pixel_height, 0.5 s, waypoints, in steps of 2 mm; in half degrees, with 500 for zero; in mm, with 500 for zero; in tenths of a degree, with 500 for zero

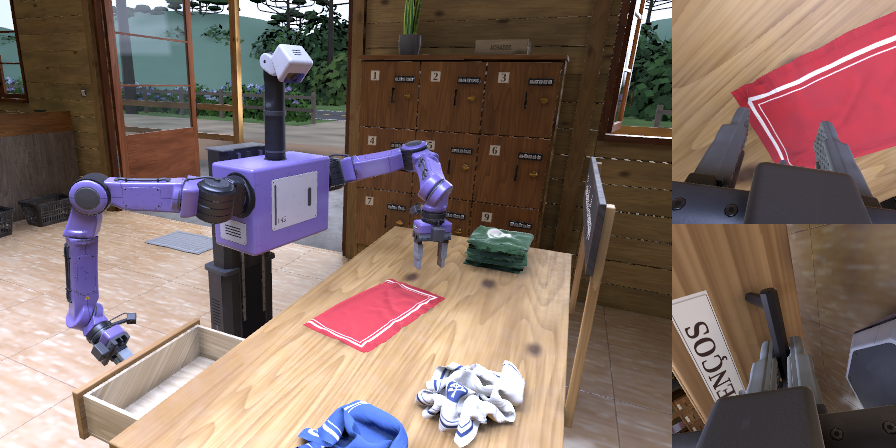R -498 725 1048, 74 56 -37, -50 83 25, 12. L 274 482 1238, 0 100 0, -97 0 -23, 60. Base. Camera 1414, 1 29 96, 100 -2 0

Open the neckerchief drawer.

R126368344501500502489 L428261466500500500500 B500500500
